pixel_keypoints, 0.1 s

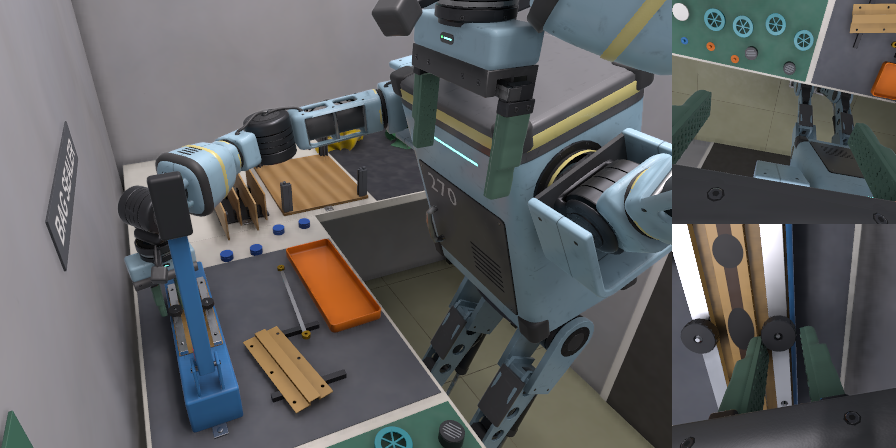R -308 153 914, 2 85 53, -85 29 -45, 27. L 113 -63 452, 1 85 52, -37 -48 79, 110. Base. Camera 1529, -1 -85 -53

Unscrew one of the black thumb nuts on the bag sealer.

R327545491352615492327630492 L638193497584364498665444497 B500500500
